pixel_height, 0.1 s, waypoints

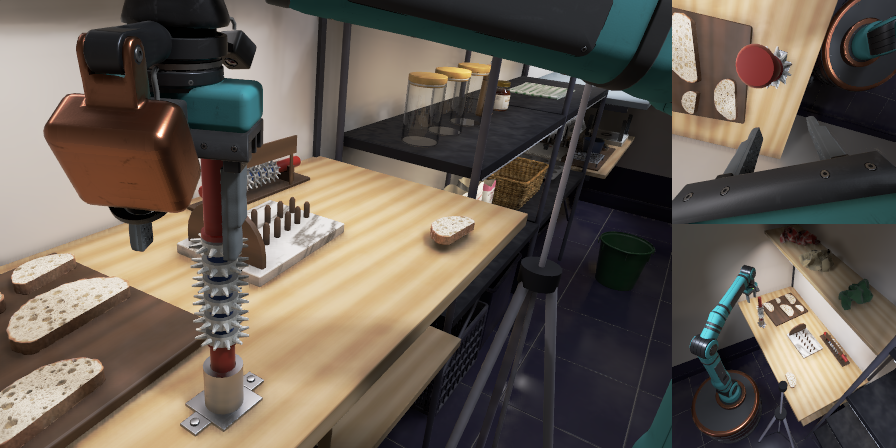R -105 187 365, 0 100 0, 100 0 -9, 62. Base. Camera 430, 3 42 91, 100 -6 0

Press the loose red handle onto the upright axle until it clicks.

R167247251499500500500 B500500500
